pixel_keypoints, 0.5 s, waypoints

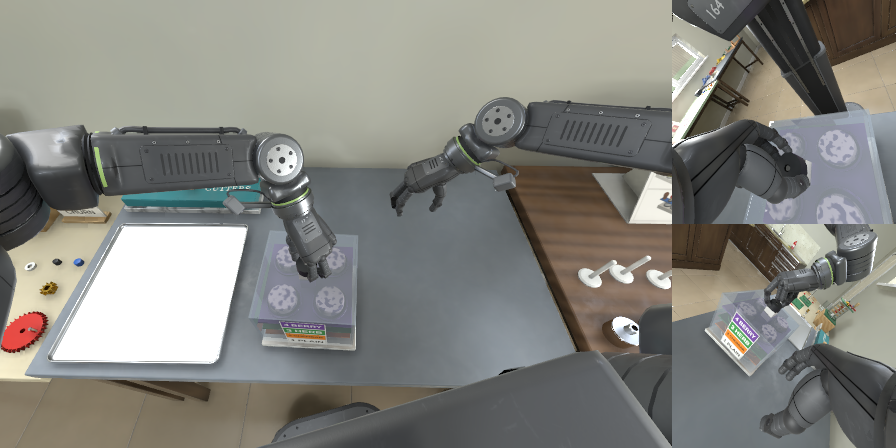R 156 -31 574, 0 59 80, -100 4 -3, 54, tips 12 6 105, 20 72 106, 5 72 106, -9 34 56, -18 32 50. L -52 70 523, -8 50 86, -61 -71 36, 31, tips 22 -18 104, 21 -62 105, 2 -61 106, -8 -36 47, -18 -35 43. Base. Camera 654, 0 -60 -80

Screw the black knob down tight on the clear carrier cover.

R595404500599473500559476500t500500500i500500500m500500500r500500500l500500500 L464488433450517457480572434t491519500i499483500m502484500r500502505l500501503 B500500500
